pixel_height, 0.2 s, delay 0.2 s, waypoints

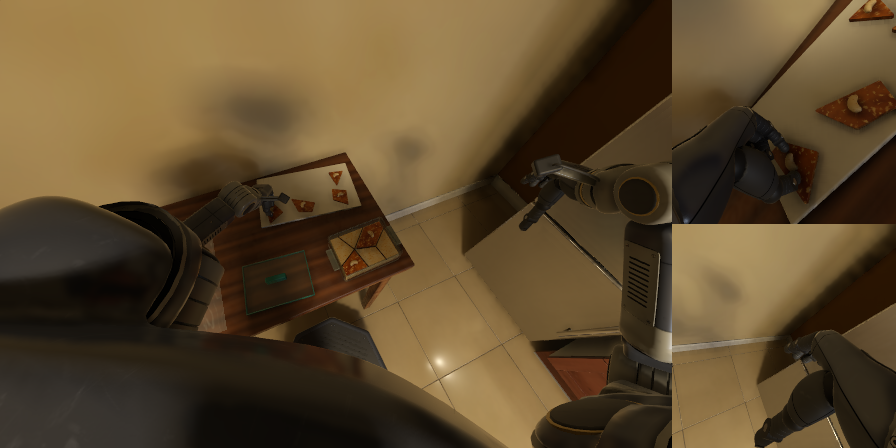R 401 383 275, 3 100 8, 40 -8 91, 96, tips 15 -12 123, 21 106 124, 4 106 125, -13 107 122, -28 104 102. L -226 647 436, 0 100 0, 3 0 -100, 15, tips 15 -25 124, 16 -68 126, 6 -43 74, -10 -40 66, -21 -39 59. Base. Head 20 60. Camera 799, 0 87 50, 100 0 0

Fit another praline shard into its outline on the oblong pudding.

R526201415502500500500 L270207151500500500495t500496500i500505500m500500500r500500500l500500500 B500500500 E500500
